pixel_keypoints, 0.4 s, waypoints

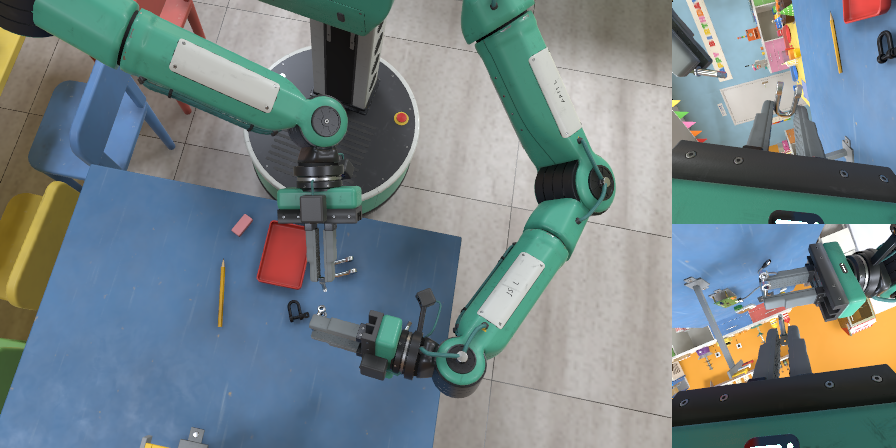R -19 69 707, 3 99 14, 97 0 -23, 10. L -25 158 751, -95 -22 24, 5 64 77, 23. Camera 1727, 1 -27 -96

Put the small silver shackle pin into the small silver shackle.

R477468530478591518491590526 L559687500483659488483650512
